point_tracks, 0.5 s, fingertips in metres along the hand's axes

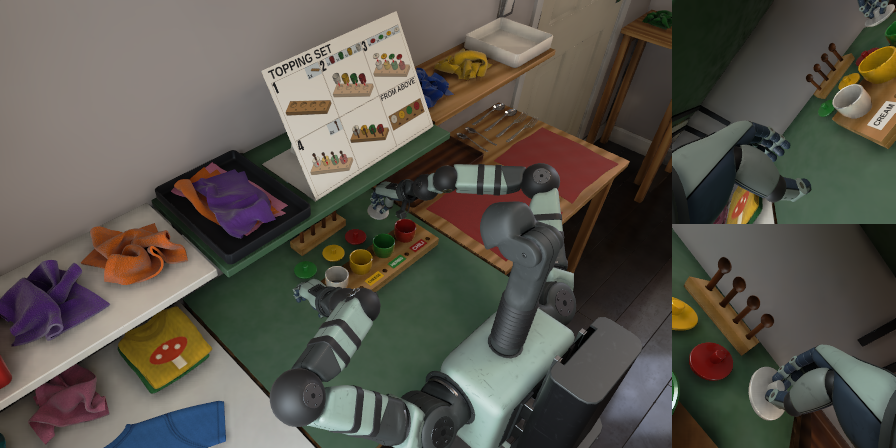R 126 -47 1626, -19 59 79, -73 -62 29, 9, tips 13 28 104, 17 50 105, 3 48 105, -10 43 102. L -52 189 1304, -14 56 81, 59 71 -39, 45, tips 13 -11 105, 18 -68 105, 3 -68 105, -10 -69 102. Base. Camera 1165, -1 -73 -69
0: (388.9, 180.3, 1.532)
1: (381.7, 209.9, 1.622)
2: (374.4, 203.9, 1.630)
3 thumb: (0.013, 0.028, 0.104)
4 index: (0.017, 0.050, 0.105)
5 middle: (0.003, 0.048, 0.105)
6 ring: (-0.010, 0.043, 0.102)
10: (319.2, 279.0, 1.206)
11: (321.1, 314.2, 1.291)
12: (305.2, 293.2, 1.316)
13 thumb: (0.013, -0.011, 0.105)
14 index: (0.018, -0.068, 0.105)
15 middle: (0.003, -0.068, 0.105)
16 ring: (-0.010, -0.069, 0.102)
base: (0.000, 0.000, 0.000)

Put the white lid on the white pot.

0: (385.1, 185.0, 1.476)
1: (377.2, 215.1, 1.567)
2: (371.6, 211.0, 1.572)
3 thumb: (0.013, 0.039, 0.100)
4 index: (0.018, 0.043, 0.103)
5 middle: (0.003, 0.044, 0.104)
10: (319.0, 279.1, 1.206)
11: (320.9, 314.3, 1.291)
12: (305.2, 293.3, 1.316)
13 thumb: (0.013, -0.010, 0.104)
15 middle: (0.003, -0.069, 0.105)
